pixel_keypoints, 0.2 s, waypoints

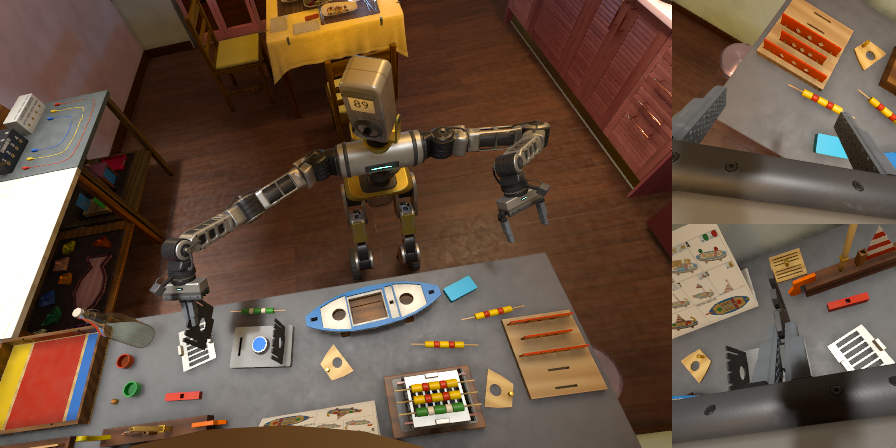R -401 270 940, 9 97 22, -99 6 14, 5. L 569 16 1002, 41 87 27, -89 45 -11, 110. Base. Camera 1226, -15 -51 -85

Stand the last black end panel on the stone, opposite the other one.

R350585508360644508355644507 L678453500671521500706492500 B500500501
